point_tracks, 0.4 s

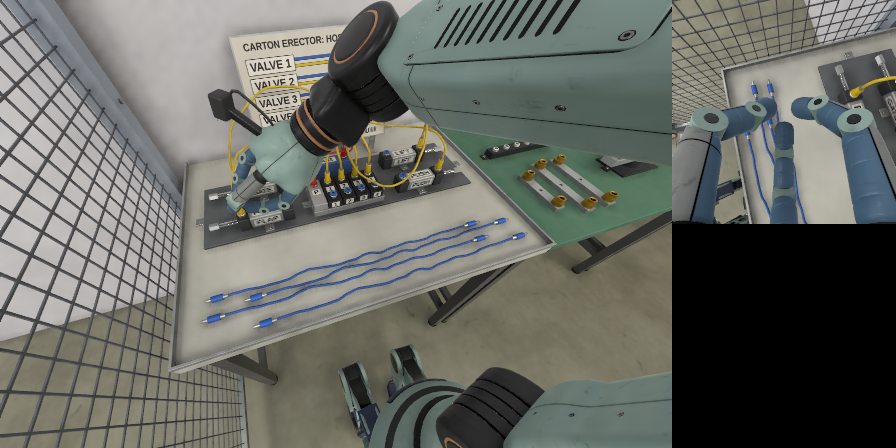R -140 -35 367, -72 46 52, 30 -48 83, 15, tips 0 -16 147, 14 8 147, -13 8 146. Base. Head -17 53. Camera 553, 0 -60 -80
0: (292.1, 150.9, 0.304)
1: (234.5, 204.5, 0.352)
2: (248.9, 195.2, 0.381)
3: (0.000, -0.016, 0.147)
4: (0.014, 0.008, 0.147)
5: (-0.013, 0.008, 0.146)
base: (0.000, 0.000, 0.000)
head: (-0.297, 0.923)

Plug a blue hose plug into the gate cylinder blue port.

0: (262.5, 209.3, 0.373)
1: (214.0, 248.8, 0.414)
2: (232.0, 245.4, 0.444)
3: (0.000, -0.015, 0.147)
